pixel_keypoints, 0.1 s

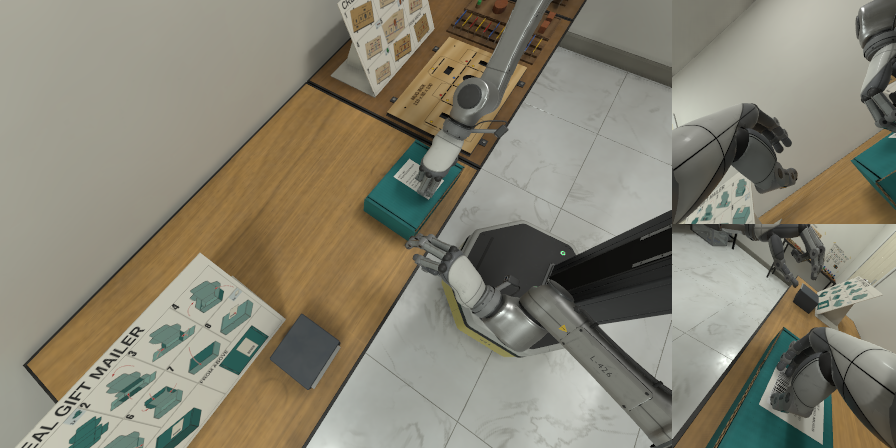R 258 -105 832, 4 40 91, -62 73 -29, 34, tips 14 25 134, 26 76 135, 6 76 135, -11 44 71. L 174 58 672, -68 -26 69, 39 66 64, 33, tips 15 -26 134, 26 -76 136, 7 -75 136, -11 -44 71. Base. Camera 1548, -4 -41 -91

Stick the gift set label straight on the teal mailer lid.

R607402509600429509589453506t500499500i500501501m501501501r500500500 L633568500582550503575526497t500500500i500500500m500500500r500500499 B500500500
